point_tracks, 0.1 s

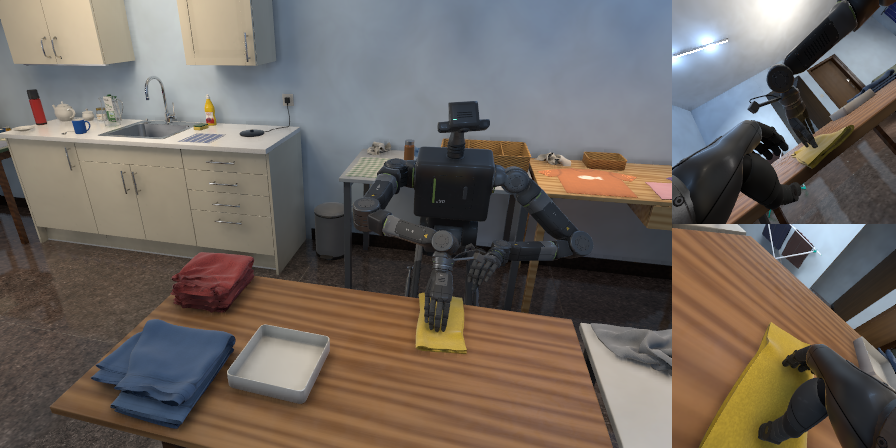R 321 279 1336, 2 92 40, -29 39 -88, 92, tips 18 -6 123, 21 97 126, 4 105 126, -12 105 122, -28 103 103. L 455 197 1470, -47 81 -36, 35 54 76, 50, tips 15 -15 124, 21 -79 125, 4 -80 125, -12 -80 122, -28 -82 109. Base. Camera 843, -2 -91 -42
0: (444.9, 281.3, 1.289)
1: (443.0, 305.5, 1.386)
2: (440.2, 326.8, 1.287)
3: (0.018, -0.006, 0.123)
4: (0.021, 0.097, 0.126)
5: (0.004, 0.105, 0.126)
6: (-0.012, 0.105, 0.122)
7: (-0.028, 0.103, 0.103)
10: (485.0, 252.5, 1.513)
11: (473.4, 287.1, 1.497)
12: (471.1, 277.9, 1.443)
13: (0.015, -0.015, 0.124)
14: (0.021, -0.079, 0.125)
15: (0.004, -0.080, 0.125)
16: (-0.012, -0.080, 0.122)
17: (-0.028, -0.082, 0.109)
base: (0.000, 0.000, 0.000)

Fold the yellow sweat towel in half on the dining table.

0: (445.1, 281.8, 1.292)
1: (443.1, 305.8, 1.389)
2: (440.3, 327.1, 1.291)
3: (0.018, -0.007, 0.123)
4: (0.020, 0.097, 0.126)
5: (0.004, 0.103, 0.126)
7: (-0.028, 0.102, 0.103)
10: (484.9, 252.7, 1.513)
11: (473.3, 287.3, 1.497)
12: (471.0, 278.0, 1.444)
13: (0.015, -0.014, 0.124)
14: (0.022, -0.079, 0.125)
15: (0.004, -0.079, 0.125)
17: (-0.028, -0.083, 0.109)
